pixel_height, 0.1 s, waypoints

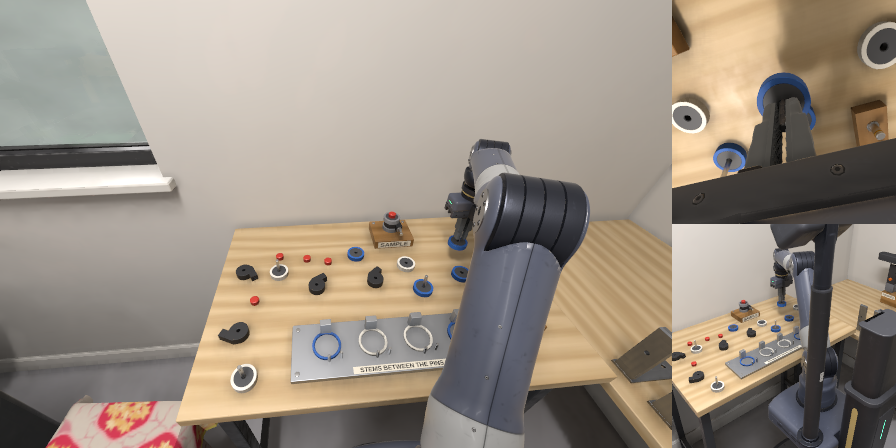R 337 483 568, 0 100 0, 100 0 8, 7. Base. Camera 584, 0 62 78, 100 0 0

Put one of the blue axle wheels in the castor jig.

R465254111500499500493 B501500500
